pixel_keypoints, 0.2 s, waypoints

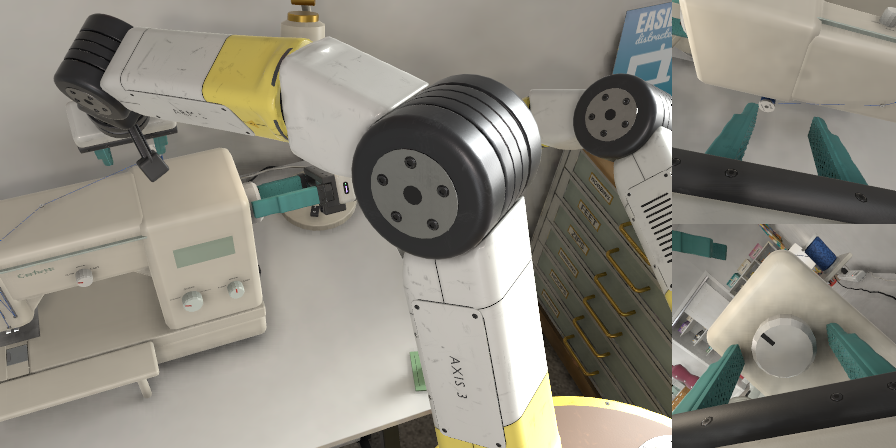R -123 -33 1045, -94 25 -24, -29 -21 93, 90. L -263 -98 894, -19 18 96, -94 24 -23, 56. Camera 1002, 2 -66 -75

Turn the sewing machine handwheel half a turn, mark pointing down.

R493438500422472519414459483 L288341500268396500327377500
